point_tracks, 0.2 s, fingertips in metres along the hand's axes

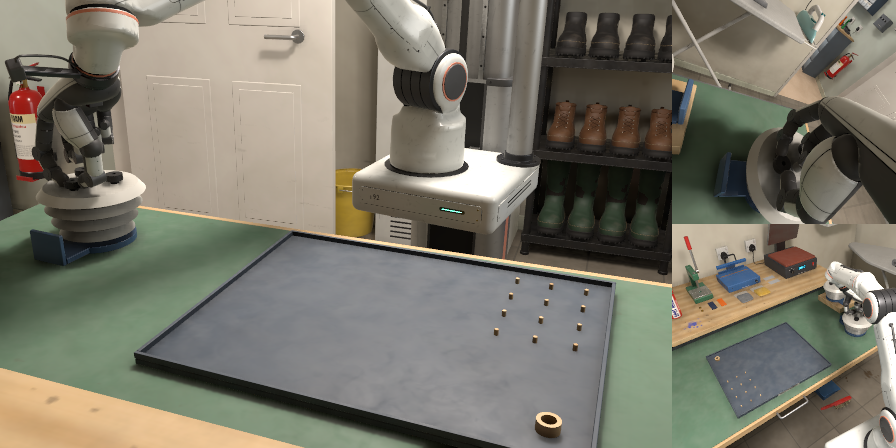R -394 -56 1073, 2 93 38, -64 -28 71, 3, tips 14 48 155, 36 83 157, 9 62 98, -14 58 89, -30 58 80. Base. Camera 1263, 0 -93 -36
0: (63.5, 108.3, 1.028)
1: (79.1, 188.0, 1.065)
2: (73.3, 184.4, 1.082)
3 thumb: (0.014, 0.048, 0.155)
4 index: (0.036, 0.083, 0.157)
5 middle: (0.009, 0.062, 0.098)
6 ring: (-0.014, 0.058, 0.089)
7 little: (-0.030, 0.058, 0.080)
base: (0.000, 0.000, 0.000)

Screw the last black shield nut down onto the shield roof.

0: (63.7, 109.0, 1.029)
1: (79.0, 188.4, 1.067)
2: (74.0, 185.3, 1.081)
3 thumb: (0.024, 0.051, 0.153)
4 index: (0.029, 0.079, 0.154)
6 ring: (-0.014, 0.058, 0.088)
7 little: (-0.030, 0.058, 0.079)
